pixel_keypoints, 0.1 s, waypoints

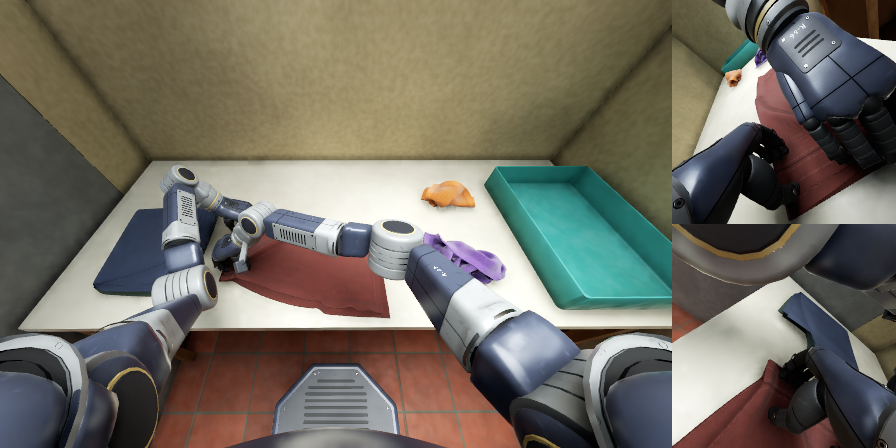R -290 127 665, -2 62 79, -100 -1 -1, 42, tips 15 18 124, 21 75 126, 4 75 125, -13 76 122, -28 78 109. L -287 29 742, 3 62 79, -100 2 2, 42, tips 15 -18 124, 21 -76 125, 4 -76 125, -13 -76 122, -28 -78 109. Base. Head 0 52. Camera 620, 0 -62 -79

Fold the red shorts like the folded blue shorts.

R386531505410564503393565504t501504500i500496500m500496501r500495500l500495500 L399476505404513504420512504t500495500i500504500m500504500r500505500l501504500 B500501500 E497501
